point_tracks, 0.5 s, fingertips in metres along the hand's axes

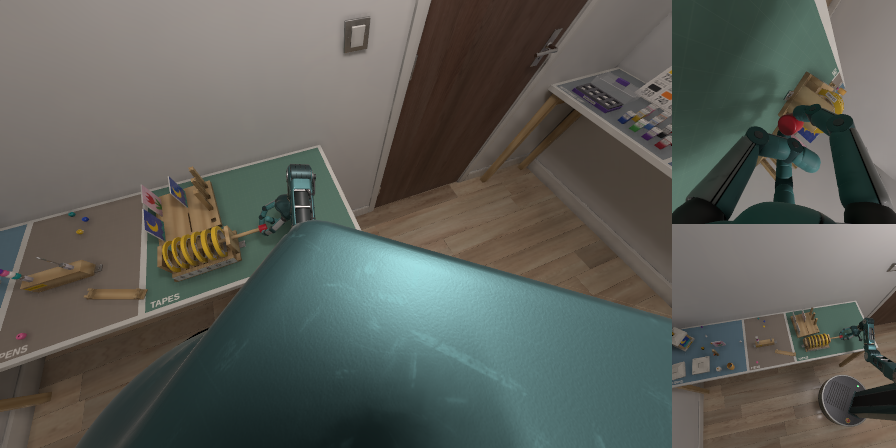R -234 11 767, -74 56 37, -55 -19 -82, 31, tips 0 29 106, 19 11 154, -18 10 153. Base. Head -72 61. Camera 740, 0 -48 -88
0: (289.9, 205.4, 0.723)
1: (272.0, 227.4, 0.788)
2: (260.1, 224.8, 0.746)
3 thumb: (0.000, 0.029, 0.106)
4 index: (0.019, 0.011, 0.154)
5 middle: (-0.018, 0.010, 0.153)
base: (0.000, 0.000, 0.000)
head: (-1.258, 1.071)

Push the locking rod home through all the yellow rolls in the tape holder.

0: (280.0, 208.6, 0.718)
1: (260.9, 230.1, 0.776)
2: (252.0, 228.3, 0.746)
3 thumb: (0.000, 0.029, 0.107)
4 index: (0.007, 0.004, 0.149)
5 middle: (-0.006, 0.003, 0.148)
